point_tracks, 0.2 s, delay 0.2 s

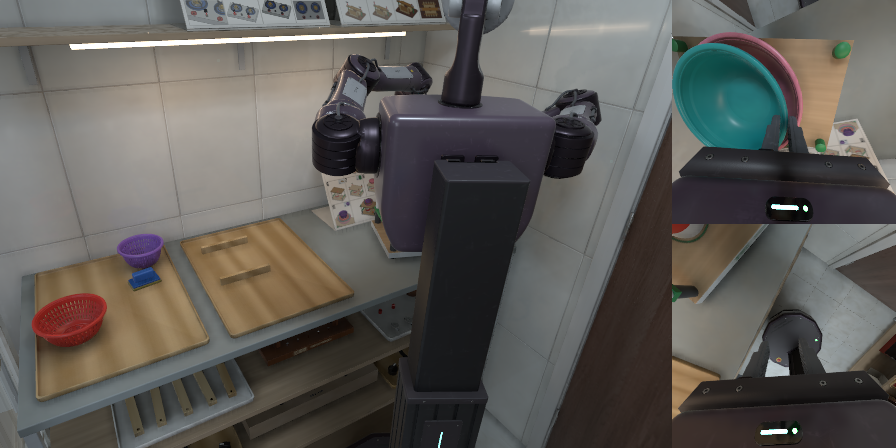R 333 51 1309, -2 88 48, 91 22 -36, 42. L 254 -211 1481, 16 85 49, -98 21 -5, 11. Base. Camera 823, 2 -88 -48
0: (455.3, 203.4, 1.252)
1: (438.7, 237.9, 1.321)
2: (459.9, 242.9, 1.298)
10: (409.1, 124.1, 1.422)
11: (407.4, 160.1, 1.480)
12: (416.6, 158.1, 1.482)
base: (0.000, 0.000, 0.000)

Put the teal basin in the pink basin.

0: (454.8, 203.4, 1.251)
1: (438.2, 237.9, 1.320)
2: (459.5, 242.9, 1.297)
10: (408.3, 124.4, 1.421)
11: (408.4, 160.0, 1.480)
12: (414.4, 158.7, 1.481)
